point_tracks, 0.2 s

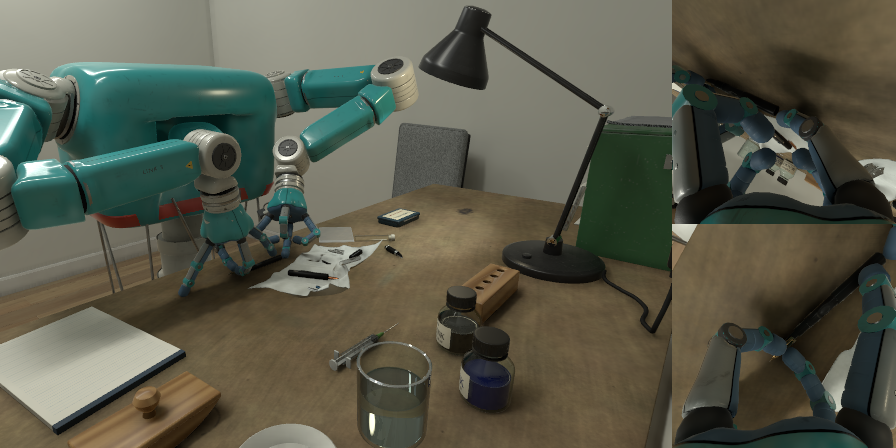R -172 83 747, 8 89 45, 73 25 -64, 1, tips 0 -7 111, 79 0 120, 0 8 112, -99 0 106. L -97 54 819, -2 91 -41, -1 41 91, 6, tips 0 0 123, 20 0 91, 0 -19 91, -19 0 91. Camera 315, -1 -95 -31
0: (222.3, 208.3, 0.693)
1: (232.6, 268.7, 0.753)
2: (239.6, 272.7, 0.740)
3: (0.000, -0.007, 0.111)
4: (0.079, 0.000, 0.120)
5: (0.000, 0.008, 0.112)
6: (-0.099, 0.000, 0.106)
10: (288.1, 195.4, 0.868)
11: (285.0, 253.4, 0.831)
12: (283.6, 248.7, 0.808)
13: (0.000, 0.000, 0.123)
14: (0.020, 0.000, 0.091)
15: (0.000, -0.019, 0.091)
16: (-0.019, 0.000, 0.091)

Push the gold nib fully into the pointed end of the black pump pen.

0: (221.8, 211.6, 0.694)
1: (233.6, 270.8, 0.757)
2: (240.3, 274.6, 0.744)
3: (0.000, -0.004, 0.108)
5: (0.000, 0.002, 0.108)
6: (-0.093, 0.000, 0.111)
10: (287.9, 195.7, 0.867)
11: (284.8, 253.8, 0.830)
12: (283.4, 249.0, 0.806)
13: (0.000, 0.001, 0.124)
15: (0.000, -0.020, 0.091)
16: (-0.020, 0.000, 0.091)
